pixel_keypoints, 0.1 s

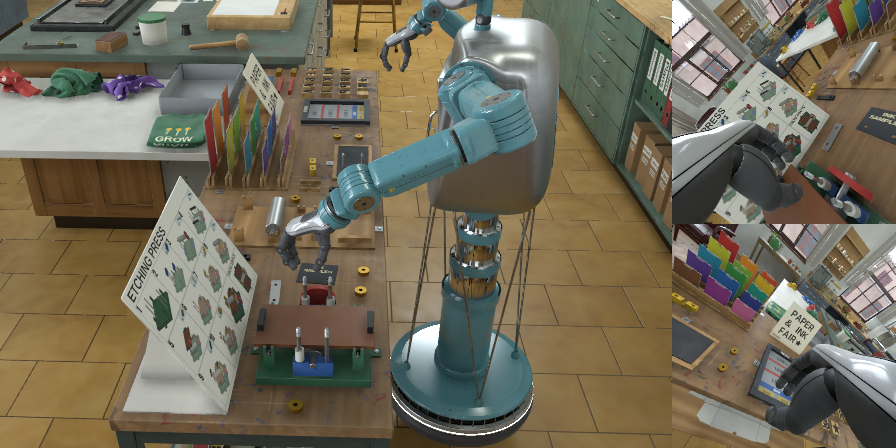R 191 -501 2191, 0 85 53, -96 -15 25, 27, tips 14 26 124, 21 68 125, 4 68 125. L -59 78 1354, -3 86 52, 95 18 -25, 30, tips 15 -25 124, 24 -69 125, 6 -69 125. Base. Camera 949, 0 -85 -53

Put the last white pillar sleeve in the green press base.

R560210500566266499550264501t500500500i500500500m500500500 L473462543481542541463533544t500500500i500500500m500500500 B500500500
